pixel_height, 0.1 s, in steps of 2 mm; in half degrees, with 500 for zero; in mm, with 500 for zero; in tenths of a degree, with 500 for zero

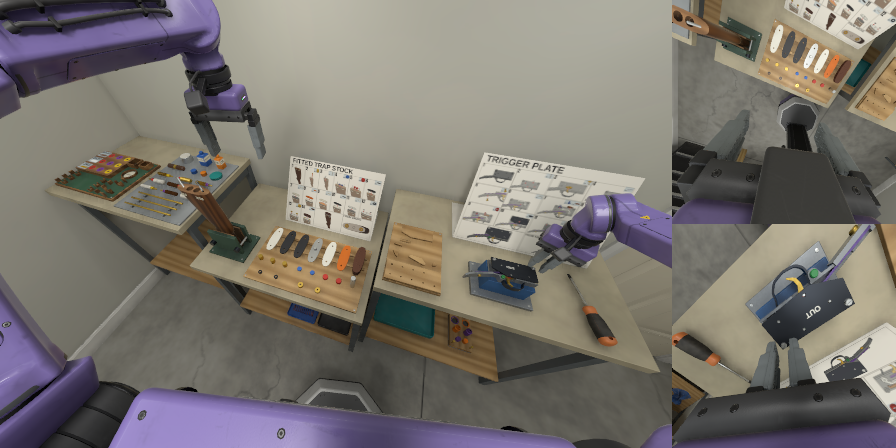R 562 550 316, 0 100 0, -72 0 70, 17. L -215 272 440, 0 100 0, 100 0 -9, 94. Base. Camera 1529, 0 77 64, 100 0 0

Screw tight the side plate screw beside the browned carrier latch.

R538263489500499500500 L236149628 B500500500
